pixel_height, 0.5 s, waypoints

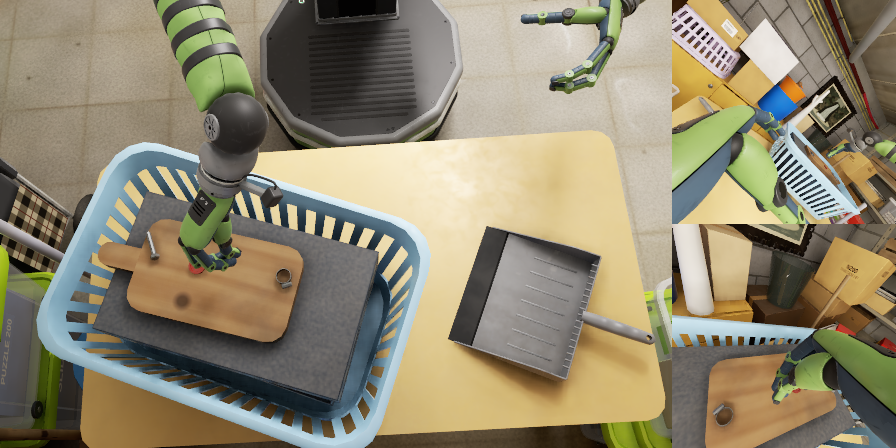R -207 943 266, 11 99 -11, -77 2 -64, 0, tips 15 35 146, 23 47 144, 6 46 144. L 299 949 615, -96 13 -26, -25 11 96, 118, tips 15 27 141, 23 -110 144, 6 -110 144. Camera 1242, -5 95 31, 100 5 0

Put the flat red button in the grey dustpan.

R219251298503501503539t500476500i500523500m500521500 L541048292500500500500
